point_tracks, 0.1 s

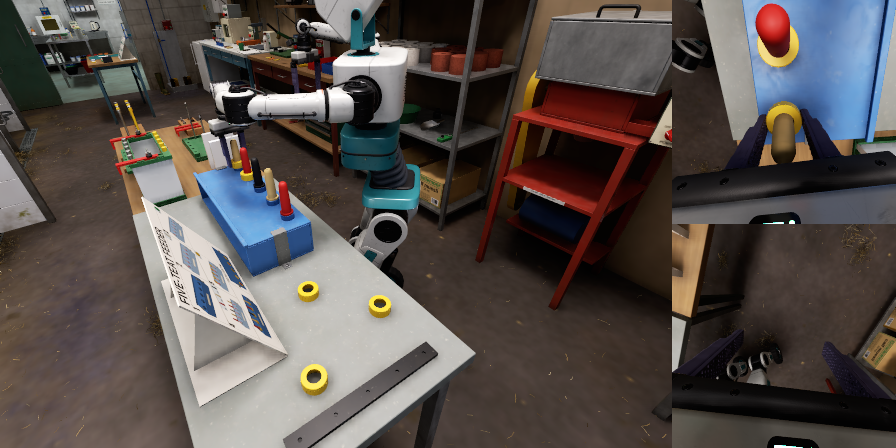R -133 -640 1567, 4 82 57, 67 -45 59, 128. L -375 -238 1255, 4 82 57, -79 38 -48, 53. Base. Camera 643, -4 -82 -57
0: (304.6, 60.8, 1.498)
1: (295.4, 91.9, 1.523)
2: (317.9, 85.4, 1.610)
10: (229.4, 129.6, 1.186)
11: (227.5, 163.2, 1.238)
12: (245.4, 157.7, 1.272)
base: (0.000, 0.000, 0.000)

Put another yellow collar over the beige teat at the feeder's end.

0: (304.6, 60.8, 1.498)
1: (295.5, 91.9, 1.523)
2: (317.9, 85.4, 1.611)
10: (229.4, 129.6, 1.186)
11: (226.0, 163.7, 1.235)
12: (246.8, 157.3, 1.275)
